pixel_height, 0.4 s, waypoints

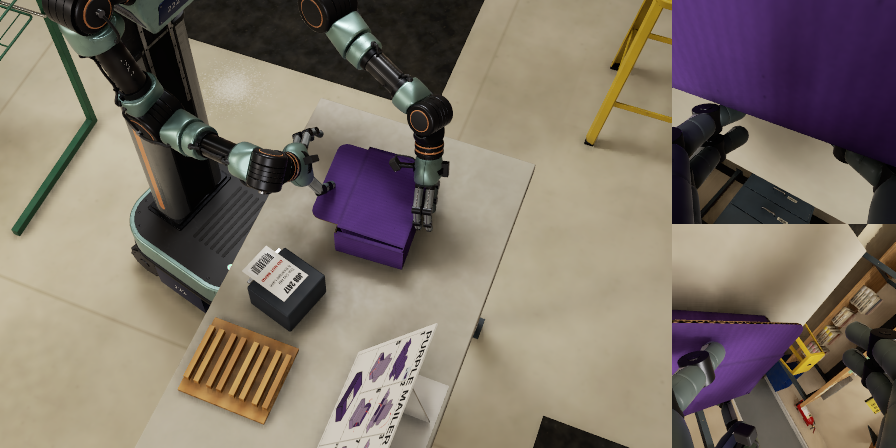R -80 1636 1131, 41 71 58, -30 -49 82, 92, tips 0 -55 146, 12 54 147, -12 54 147. L 143 1714 1038, 1 89 -46, 30 44 84, 56, tips 0 37 145, 12 -36 146, -12 -36 147. Base. Camera 1767, -3 86 51, 100 3 0

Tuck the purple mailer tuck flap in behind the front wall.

R322171085499500501501t500499500i500500500m500501500 L427214053500500500501t500500500i500500500m500500500 B500500500
